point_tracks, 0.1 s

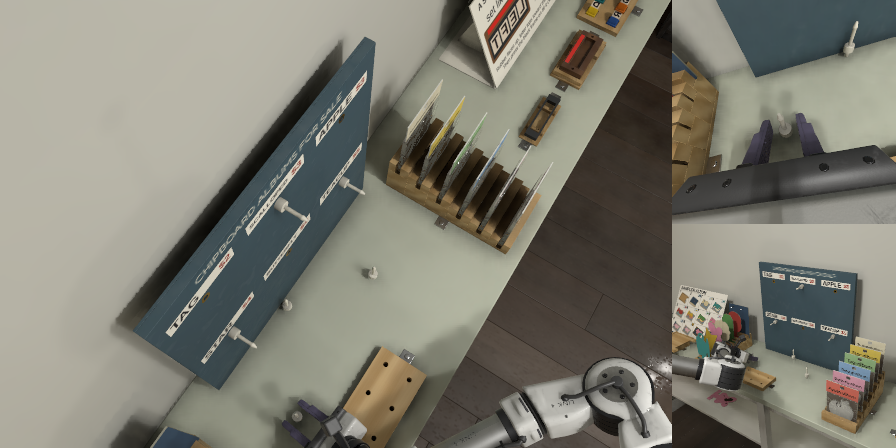R -67 339 1083, -65 -26 72, 61 -74 29, 33. Base. Camera 1162, 0 -37 -93
0: (341.3, 451.8, 0.997)
1: (286.9, 428.6, 1.076)
2: (306.1, 403.5, 1.091)
base: (0.000, 0.000, 0.000)

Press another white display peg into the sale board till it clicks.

0: (342.7, 452.0, 0.997)
1: (293.5, 421.3, 1.079)
2: (300.8, 411.6, 1.085)
